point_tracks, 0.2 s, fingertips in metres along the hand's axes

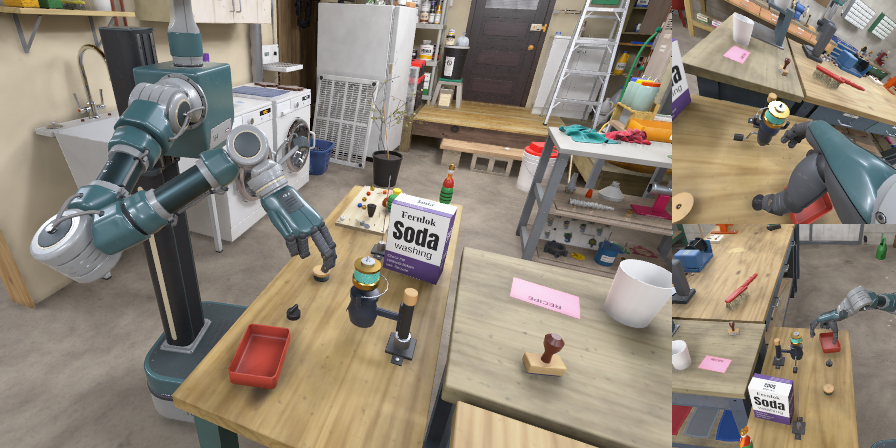R -48 55 701, 9 79 60, 71 37 -60, 80, tips 15 -1 124, 24 93 125, 6 94 125, -10 40 64, -22 39 58. Camera 558, 5 -87 -49
0: (300.1, 199.4, 0.629)
1: (292.7, 241.6, 0.731)
2: (327.9, 263.5, 0.671)
3 thumb: (0.015, -0.001, 0.124)
4 index: (0.024, 0.093, 0.125)
5 middle: (0.006, 0.094, 0.125)
6 ring: (-0.010, 0.040, 0.064)
7 little: (-0.022, 0.039, 0.058)

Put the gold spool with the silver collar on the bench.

0: (303.4, 190.3, 0.611)
1: (303.2, 231.9, 0.719)
2: (334.1, 256.3, 0.651)
5 middle: (0.007, 0.094, 0.125)
6 ring: (-0.010, 0.040, 0.065)
7 little: (-0.021, 0.039, 0.059)
